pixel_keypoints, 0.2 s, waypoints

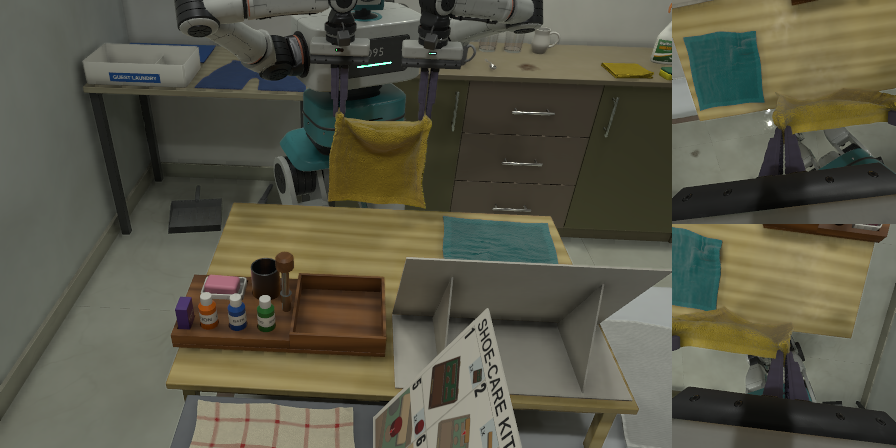R 8 -267 1365, -1 83 56, -100 -5 6, 4. L 208 -256 1354, -2 83 56, -100 -6 5, 4. Base. Camera 809, 2 -83 -56

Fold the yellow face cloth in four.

R502244495504319496497320495 L592249496583324496590325497 B500500500
